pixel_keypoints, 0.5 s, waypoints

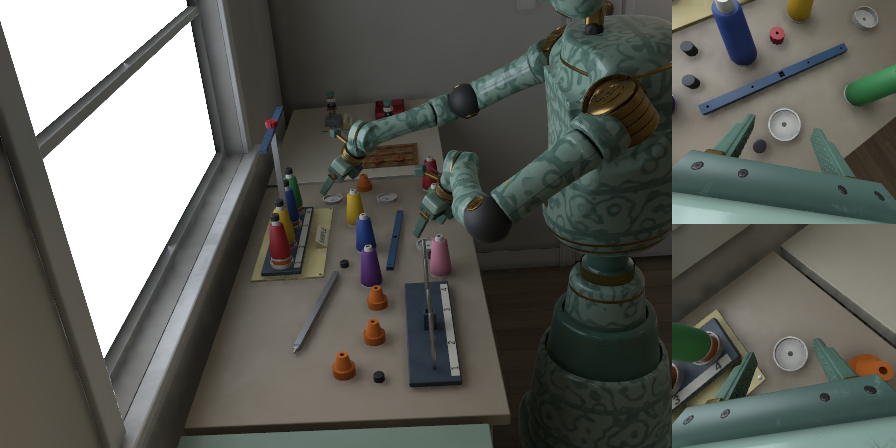R -10 -114 2187, -43 59 68, 54 -44 72, 78. L 233 4 1873, -25 63 74, 74 -37 57, 78. Base. Camera 936, -11 -89 -45

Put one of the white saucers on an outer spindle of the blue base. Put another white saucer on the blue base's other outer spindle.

R514417512486466512504446512 L607477519604512518578534519 B500500500
